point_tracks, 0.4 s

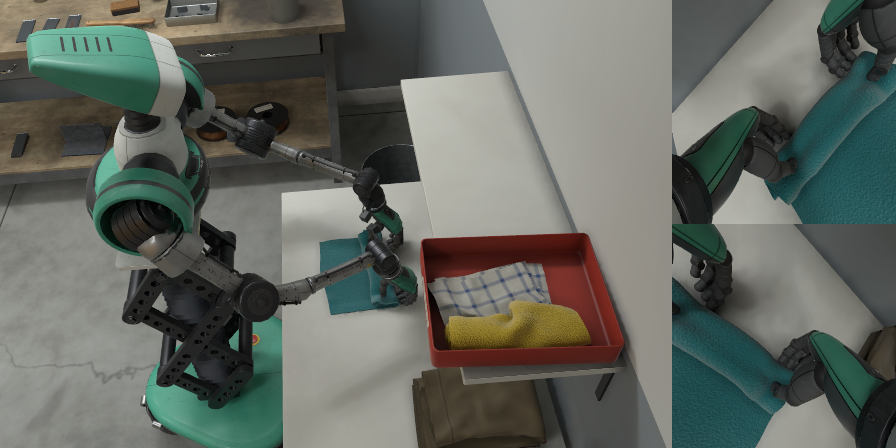R 151 185 1761, -26 64 72, 93 -2 36, 30, tips 15 24 124, 21 70 125, 4 69 125, -13 69 122, -28 71 109. L 128 62 1871, -25 68 68, -96 -28 -7, 31, tips 15 -24 124, 21 -69 126, 4 -70 125, -12 -69 121, -28 -72 109. Base. Camera 2241, -6 -67 -74
0: (406.2, 265.3, 1.675)
1: (382.5, 292.6, 1.752)
2: (399.5, 291.5, 1.770)
3: (0.015, 0.024, 0.124)
4: (0.021, 0.070, 0.125)
5: (0.004, 0.069, 0.125)
6: (-0.013, 0.069, 0.122)
7: (-0.028, 0.071, 0.109)
10: (393.0, 215.7, 1.789)
11: (371.2, 242.3, 1.869)
12: (388.2, 247.3, 1.873)
13: (0.015, -0.024, 0.124)
14: (0.021, -0.069, 0.126)
15: (0.004, -0.070, 0.125)
16: (-0.012, -0.069, 0.121)
17: (-0.028, -0.072, 0.109)
base: (0.000, 0.000, 0.000)

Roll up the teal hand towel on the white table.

0: (404.6, 265.8, 1.674)
1: (382.1, 292.7, 1.753)
2: (395.5, 291.9, 1.768)
3: (0.015, 0.029, 0.124)
4: (0.021, 0.064, 0.125)
5: (0.004, 0.061, 0.125)
6: (-0.013, 0.062, 0.122)
7: (-0.028, 0.064, 0.109)
10: (391.7, 215.4, 1.790)
11: (371.1, 242.2, 1.870)
12: (384.2, 246.3, 1.873)
13: (0.015, -0.028, 0.124)
14: (0.021, -0.060, 0.125)
15: (0.004, -0.064, 0.125)
16: (-0.013, -0.063, 0.121)
17: (-0.028, -0.064, 0.109)
